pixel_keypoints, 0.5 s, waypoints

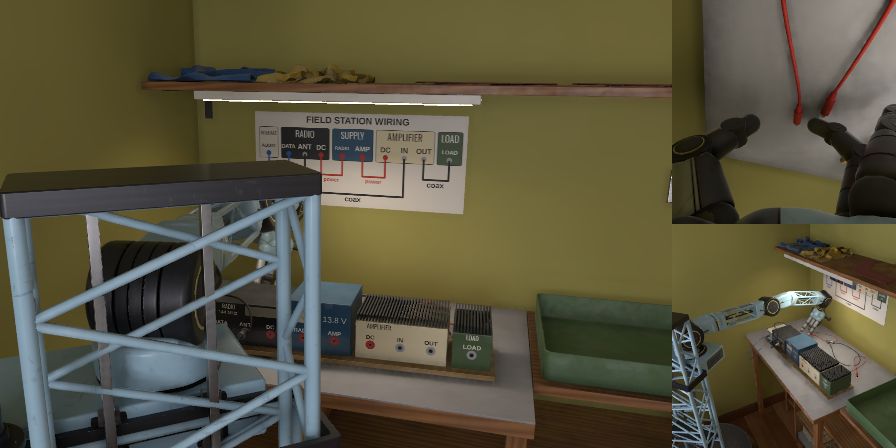R -219 182 1787, -33 92 19, 13 25 -96, 62, tips 0 -44 168, 30 125 157, 0 42 171, -30 125 157. Base. Camera 636, 1 -97 -24

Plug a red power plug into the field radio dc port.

R438542502425590499426604504t500500500i500500500m500500500r500500500 B500500500
